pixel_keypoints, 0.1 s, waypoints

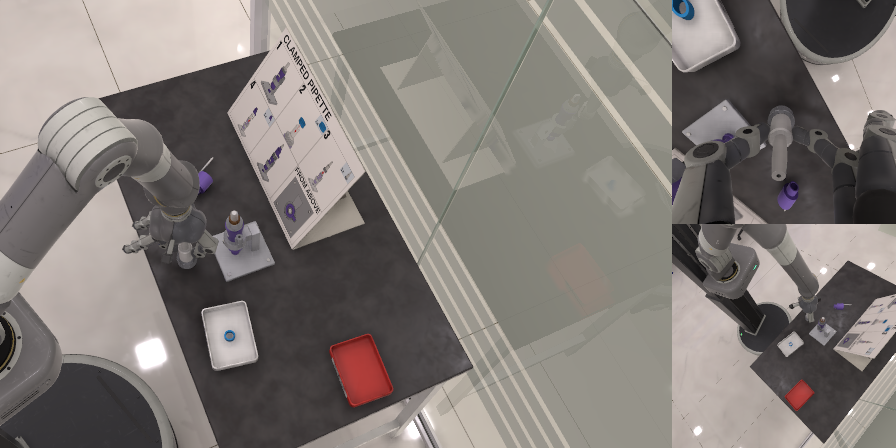R -337 54 1614, -11 47 88, -98 -22 0, 25, tips 0 -30 173, 30 114 166, 0 19 173, -30 112 167. Camera 1555, 11 -47 -88

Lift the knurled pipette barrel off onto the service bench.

R343483475361527477332518477t500495503i500509493m500513506r500511491
